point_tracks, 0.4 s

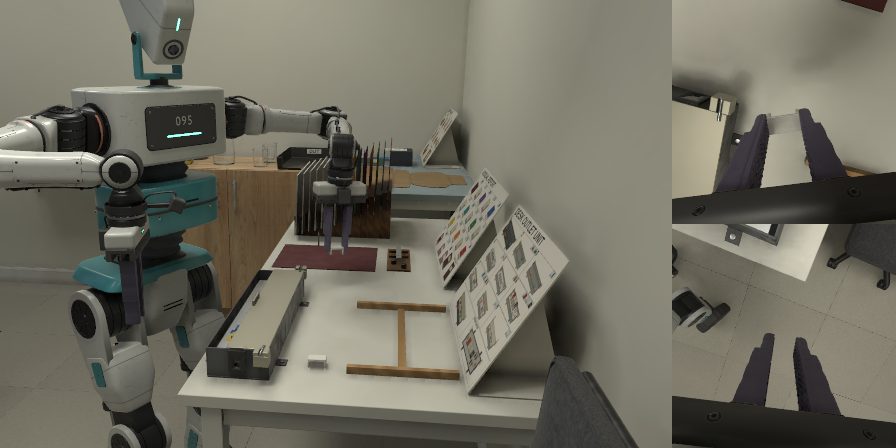R -356 159 1047, -1 97 26, 12 26 -96, 23. L 0 56 1530, -6 96 26, 95 -3 31, 35. Base. Camera 579, 1 -97 -26
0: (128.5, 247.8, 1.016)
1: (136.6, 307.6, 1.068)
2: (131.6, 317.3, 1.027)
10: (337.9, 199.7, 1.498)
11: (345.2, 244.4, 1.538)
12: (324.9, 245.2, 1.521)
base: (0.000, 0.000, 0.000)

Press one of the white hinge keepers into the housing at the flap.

0: (128.6, 247.9, 1.016)
1: (136.7, 307.7, 1.068)
2: (131.6, 317.5, 1.027)
10: (308.3, 206.5, 1.491)
11: (313.0, 252.4, 1.522)
12: (295.7, 250.5, 1.524)
